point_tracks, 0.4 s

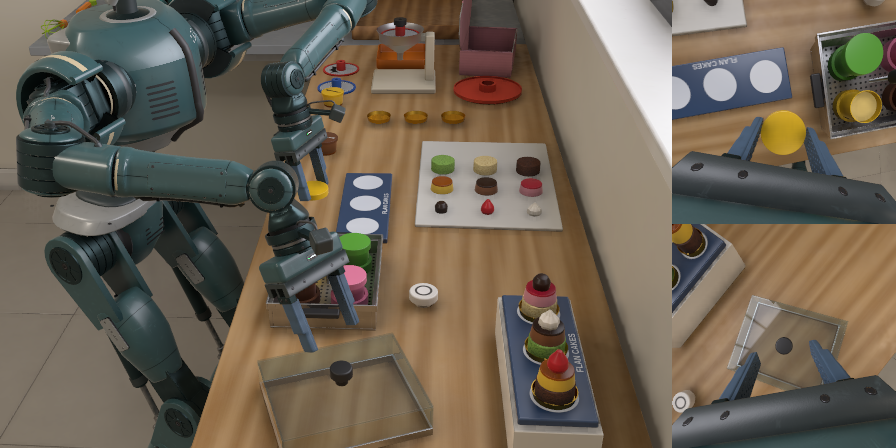R -9 142 1138, 35 92 18, -70 39 -60, 69. L -42 -70 1567, 25 88 39, -47 47 -75, 57. Base. Camera 838, -4 -86 -51
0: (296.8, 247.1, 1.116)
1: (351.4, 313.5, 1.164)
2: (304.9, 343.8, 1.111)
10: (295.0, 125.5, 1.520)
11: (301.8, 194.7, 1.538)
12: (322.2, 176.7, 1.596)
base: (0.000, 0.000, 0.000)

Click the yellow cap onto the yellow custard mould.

0: (296.9, 247.3, 1.116)
1: (351.7, 313.8, 1.164)
2: (305.2, 344.1, 1.110)
10: (273.1, 143.6, 1.439)
11: (282.0, 215.2, 1.461)
12: (301.6, 198.1, 1.511)
